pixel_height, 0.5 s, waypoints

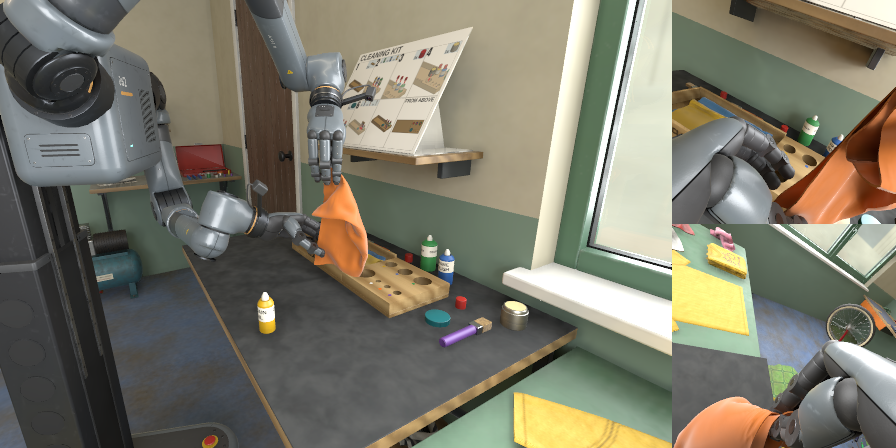R -7 111 684, 0 100 0, -7 0 -100, 0, tips 15 40 124, 24 51 125, 6 50 126, -13 48 121. L -31 271 728, 79 56 -24, -29 0 -96, 36, tips 17 -20 124, 26 -72 125, 6 -73 124, -15 -73 121. Camera 417, 0 29 96, 100 1 0

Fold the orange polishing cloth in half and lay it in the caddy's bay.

R332175306500500500500t508541476i498473486m500485491r500500500 L322245147500500500484t500492500i499510500m500510500r500510500
